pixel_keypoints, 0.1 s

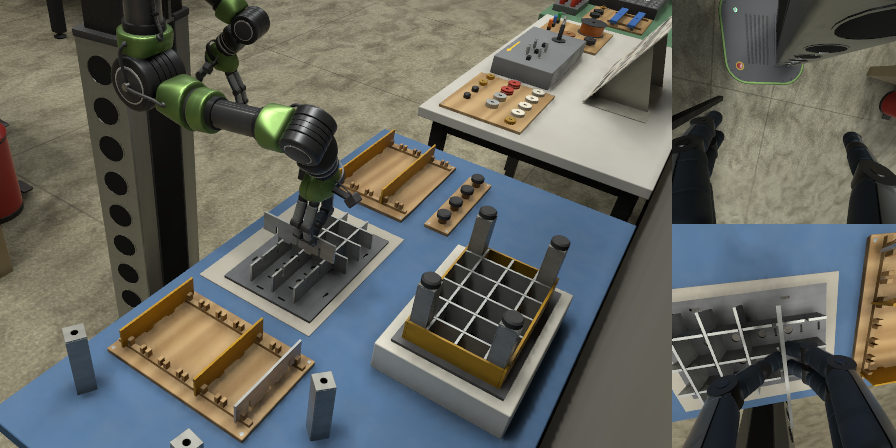R -47 20 1160, -18 83 53, -55 36 -76, 0, tips 0 -7 144, 12 7 146, -12 7 146. L -309 -331 1642, -19 76 62, -89 -40 22, 126, tips 0 75 145, 12 -74 147, -12 -74 147. Base. Camera 822, 9 -80 -60

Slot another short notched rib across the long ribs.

R485443515477522514472528514t500523486i500479489m500479488 L386248500 B500500500
